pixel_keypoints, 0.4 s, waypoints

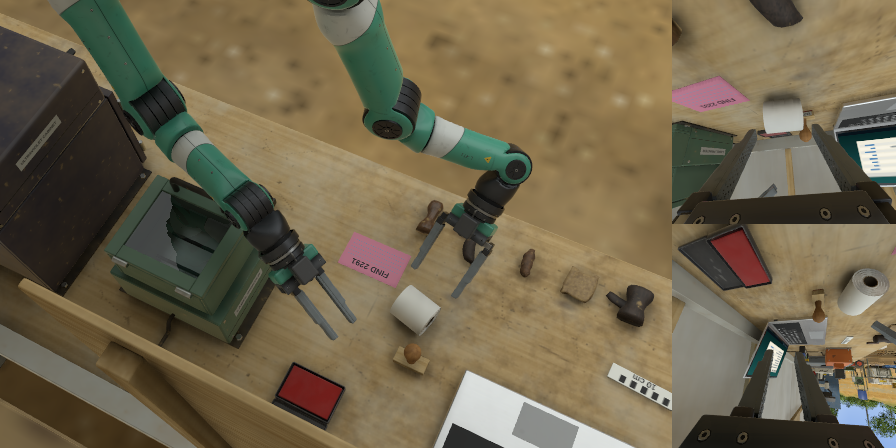R 6 163 1141, 58 78 21, 73 -62 29, 30. L 186 97 1285, -48 83 30, 76 56 -33, 80. Base. Camera 1277, -4 -46 -89

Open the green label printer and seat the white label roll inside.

R459563500 L611552522598652522556604522 B500500500
